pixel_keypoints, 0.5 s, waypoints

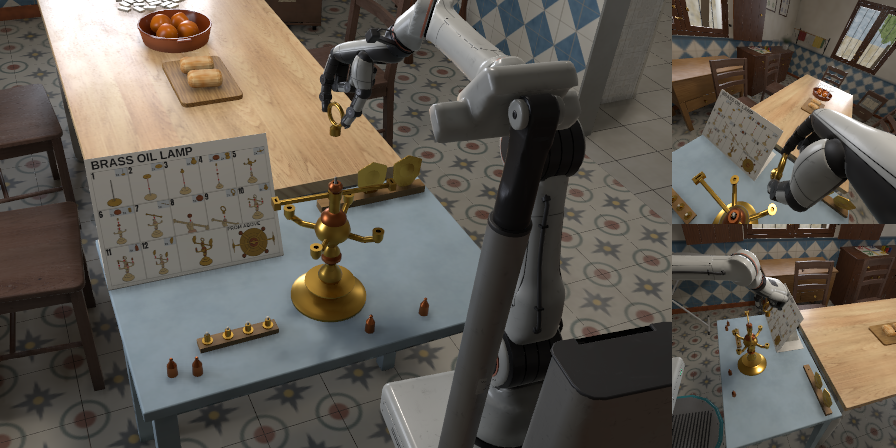R 2 -234 1582, -31 84 44, -58 -53 61, 30, tips 21 31 176, 21 102 178, 9 64 89, -14 61 79, -31 59 72. Camera 1975, 5 -79 -62

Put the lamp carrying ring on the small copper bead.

R512262478509353478494347464t501517497i502483497m500499500r500500500l501500500
